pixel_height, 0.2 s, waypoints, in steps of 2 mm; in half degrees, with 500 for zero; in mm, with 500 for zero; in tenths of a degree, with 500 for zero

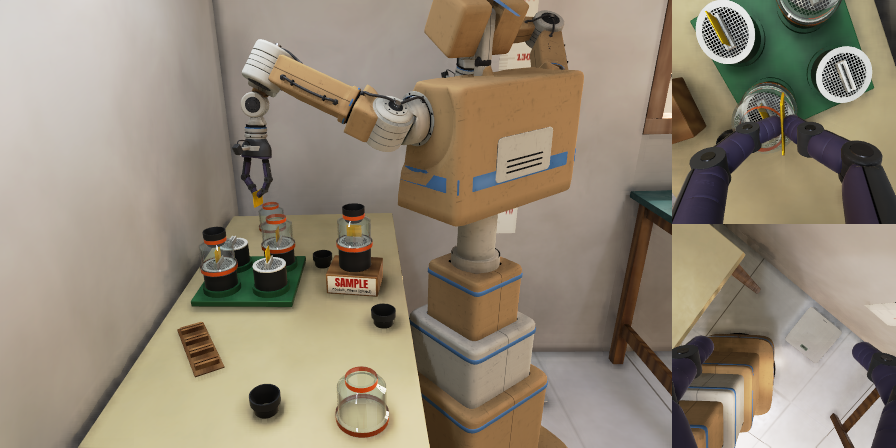R 379 305 1669, -16 96 25, 83 -1 55, 107, tips 0 -62 146, 0 61 147. L -235 413 1287, -6 99 -13, -88 0 47, 0, tips 0 6 145, 0 -7 146. Base. Camera 1431, -2 37 93, 100 4 0

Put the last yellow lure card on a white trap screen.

R451118563500500500501i500500500 L256191509500500500500t500489494i500518491 B502502456
